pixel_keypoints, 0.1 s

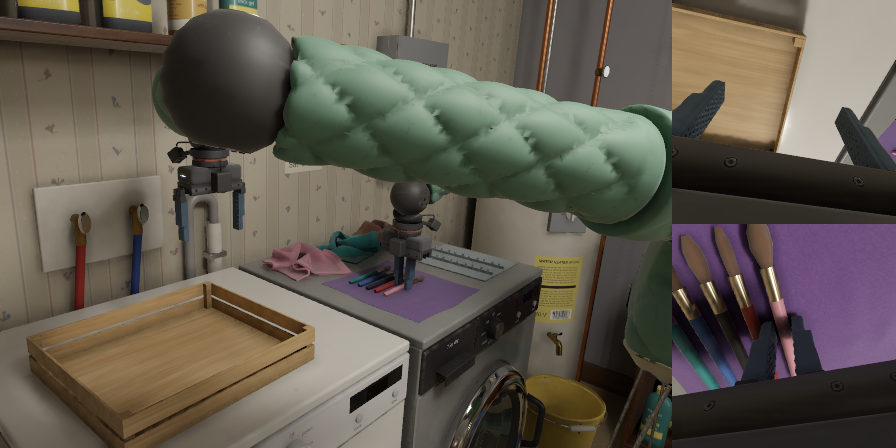R 159 138 1182, -4 97 26, 73 20 -65, 17. L -235 9 953, -3 97 26, 67 -17 72, 110. Base. Camera 449, 4 -97 -26

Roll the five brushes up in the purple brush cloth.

R570510499560580499572586499 L376413503406498502348516504 B500500500
